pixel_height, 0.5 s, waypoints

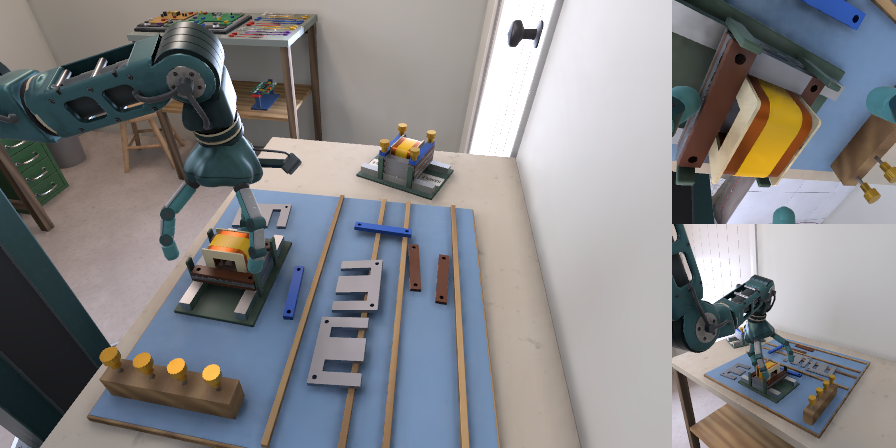R -166 372 399, -9 91 -41, -21 -42 -88, 120, tips 0 -69 152, 59 34 153, -59 34 153. Base. Camera 455, -2 64 77, 100 3 0

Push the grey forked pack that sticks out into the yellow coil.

R226222114505500499494t500500500i496498500m504498500
